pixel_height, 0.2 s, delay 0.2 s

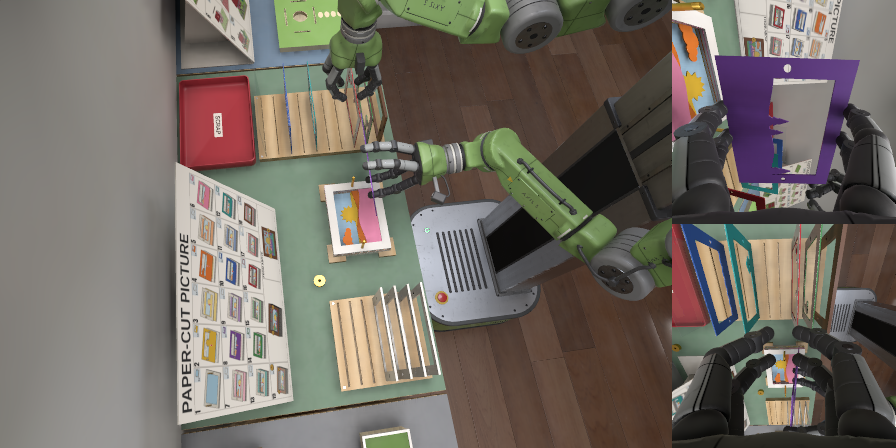R 65 719 560, 0 100 -1, 99 0 14, 19, tips 18 -18 146, 18 17 146, -18 18 146, -18 -18 146. L 108 777 397, -97 19 -13, -19 -98 -3, 125, tips 18 72 147, 18 -68 147, -18 -68 147, -18 71 146. Base. Camera 941, 4 94 34, 100 -5 0

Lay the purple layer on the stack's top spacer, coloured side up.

R315076193500500501494t500500500i500500500m500500500r500501501 L369182162504499467486t500483504i500528504m500529504r500465505 B500500500
